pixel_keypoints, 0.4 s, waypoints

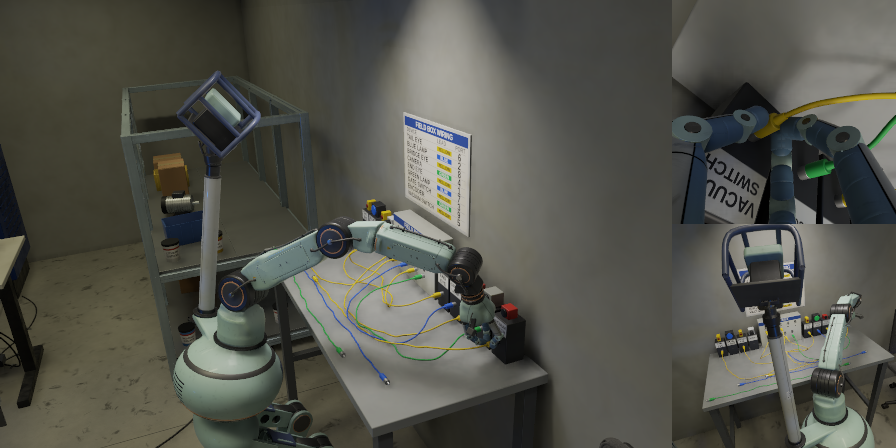R 403 315 1517, 32 83 45, -60 -19 78, 7, tips 0 -23 145, 3 3 144, -7 1 147. Base. Camera 937, -7 -93 -37

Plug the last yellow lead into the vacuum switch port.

R638622500653677496641669503t500487500i505502503m498503500 B500500500
